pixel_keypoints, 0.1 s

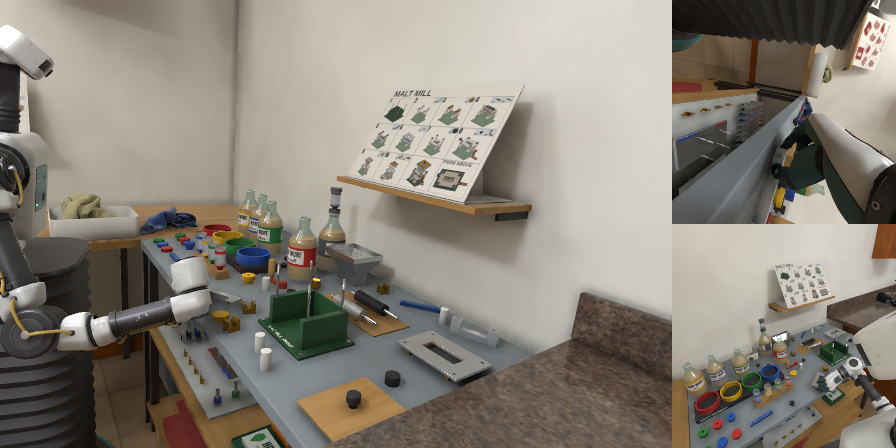R -360 188 1133, 32 41 85, -89 -17 42, 9, tips 15 29 124, 15 62 125, 7 44 67, -9 40 59, -21 39 53. Base. Camera 471, 8 -97 -22

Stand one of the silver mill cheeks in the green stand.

R339576505369602501364599499t502525492i504477491m500500498r500500499l500501499 B500500500
